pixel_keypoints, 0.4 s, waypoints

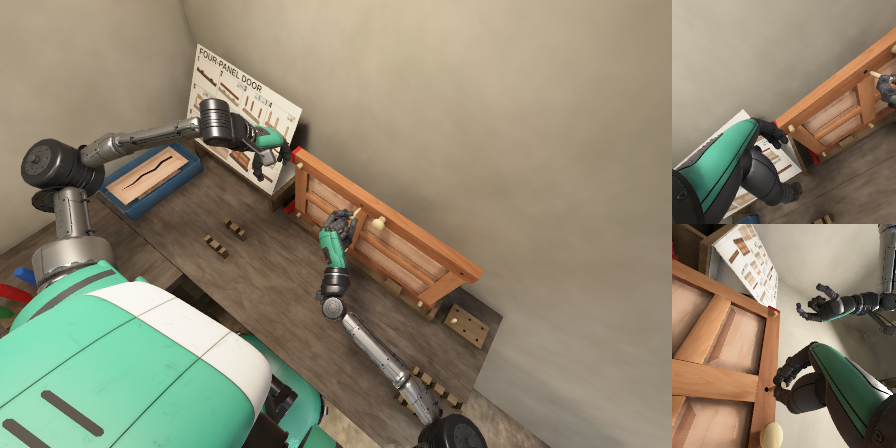R 37 -12 750, 60 -66 44, -70 -71 -10, 2, tips 15 37 124, 24 52 125, 6 57 125, -10 43 56, -22 42 51. L -157 -137 729, -12 50 86, -60 65 -46, 60, tips 15 -9 124, 24 -85 125, 6 -84 125, -10 -40 66, -21 -39 60. Base. Camera 964, 12 -49 -87

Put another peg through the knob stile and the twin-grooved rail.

R486541511517491507512486507t499513496i499497499m499491496r500500500l501499501 L432359500423430498447401502t500500500i500500500m500500500r500500500l500500500 B500500500
